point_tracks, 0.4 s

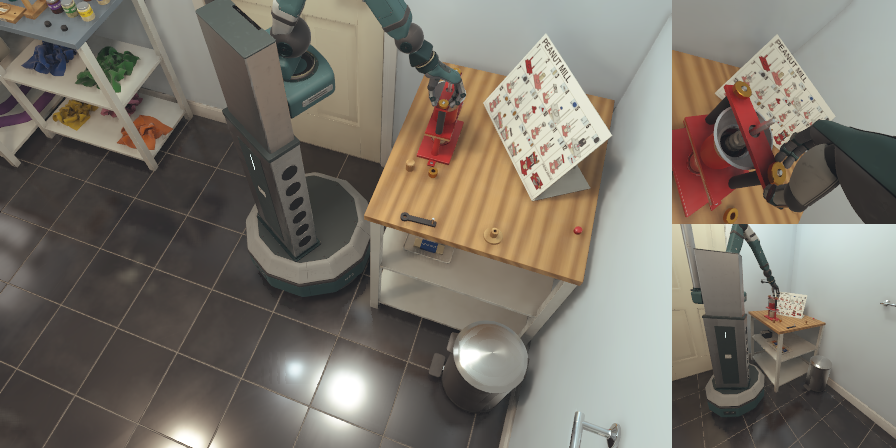R 310 -353 1488, 4 67 74, 100 -1 -4, 33, tips 15 23 124, 24 70 125, 7 72 125. Base. Camera 2125, -6 -51 -86
0: (447.5, 63.3, 1.400)
1: (433.1, 101.0, 1.489)
2: (451.7, 100.6, 1.487)
3: (0.015, 0.023, 0.124)
4: (0.024, 0.070, 0.125)
5: (0.007, 0.072, 0.125)
base: (0.000, 0.000, 0.000)

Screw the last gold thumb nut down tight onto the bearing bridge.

0: (444.2, 60.8, 1.412)
1: (432.5, 102.1, 1.489)
2: (451.7, 99.3, 1.491)
3: (0.015, 0.021, 0.124)
4: (0.024, 0.074, 0.125)
